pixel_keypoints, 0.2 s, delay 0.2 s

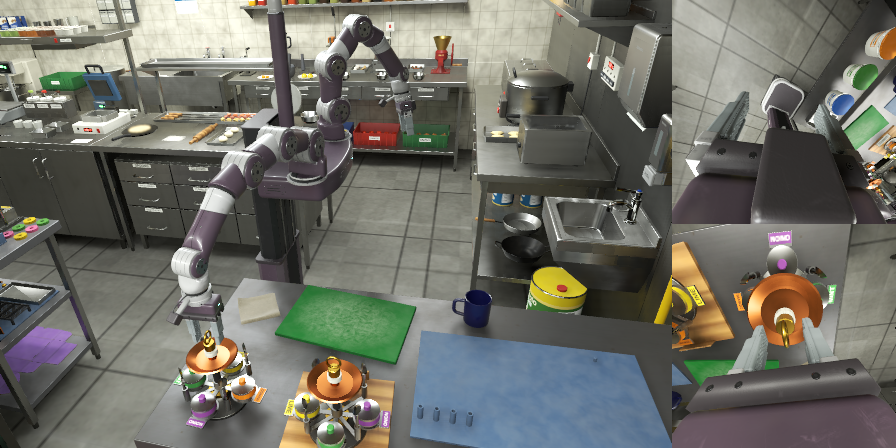R -321 283 1190, 5 87 49, -98 -5 19, 50. L 294 -386 1953, 20 91 35, 9 34 -94, 94. Base. Camera 1041, -5 -87 -50

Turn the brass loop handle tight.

R363610500386659515358672485 L565316500573362500567356500 B500500500
